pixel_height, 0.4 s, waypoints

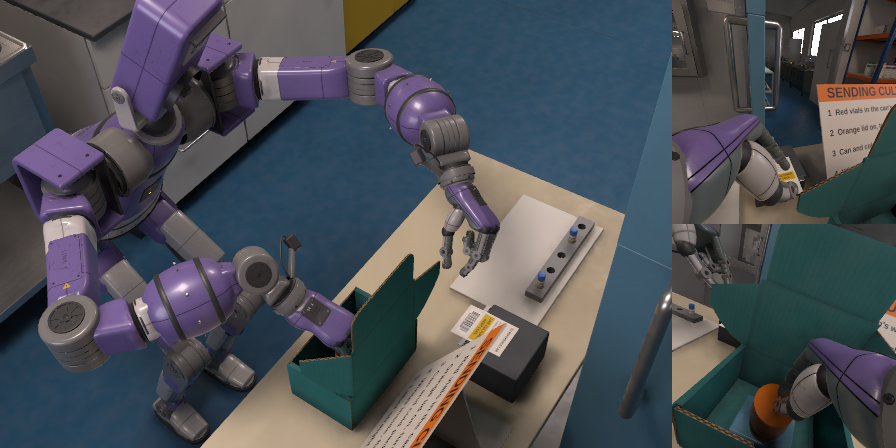R -42 1179 824, 26 96 13, 79 -14 -59, 0, tips 15 37 125, 16 56 125, 6 43 74, -10 40 66. L 146 1094 910, -32 78 -53, -80 8 60, 10, tips 15 -27 124, 16 -60 126, 6 -43 74, -10 -40 66. Base. Camera 1275, -4 73 68, 100 6 0

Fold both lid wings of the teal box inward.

R349344082500500499500t501500500i499500500m500501499r500500500 L453276168500500500491t500492500i500502500m500500500r500500500 B500500500
